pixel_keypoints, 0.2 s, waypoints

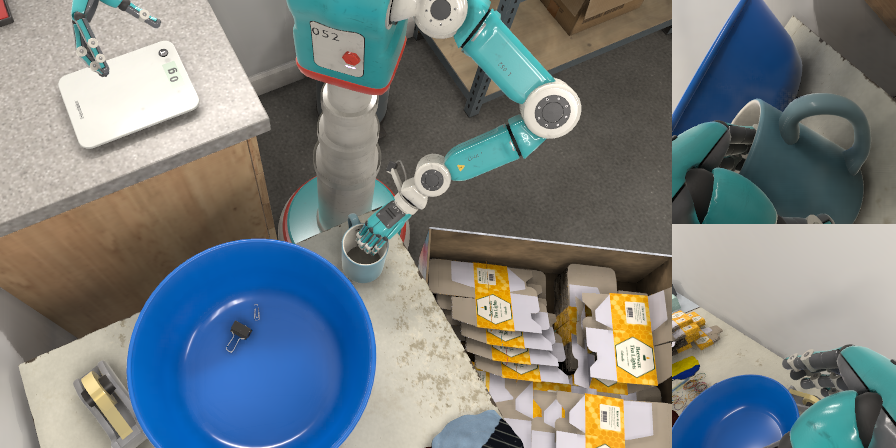R -228 -198 676, 66 69 28, -65 72 -25, 63, tips 10 -8 81, 14 69 82, 3 70 83, -8 70 80, -19 69 68. L 64 22 1086, -18 52 83, 78 -44 45, 39, tips 10 -5 82, 14 -56 82, 3 -53 82, -8 -53 81, -18 -55 72. Camera 1796, 1 -42 -91

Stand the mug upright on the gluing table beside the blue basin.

R206118500320195500265268499 L553452482547500482524521484t500498500i500500500m500499500r500498500l500499500
